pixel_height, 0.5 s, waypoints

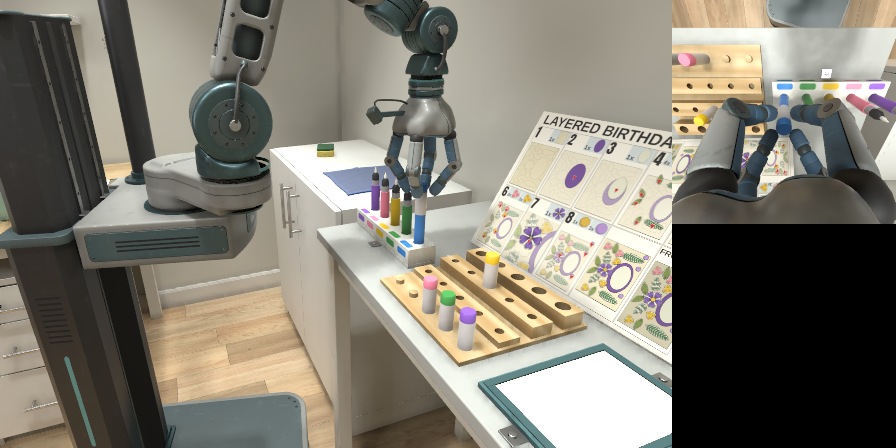R 151 250 785, 0 100 0, 42 0 91, 30, tips 0 -25 157, 25 0 157, 0 25 157, -25 0 157. Base. Camera 406, -1 38 92, 100 3 0

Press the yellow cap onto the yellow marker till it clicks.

R442175187500500500504t500498500i502500500m500502500r498500500 B500500500
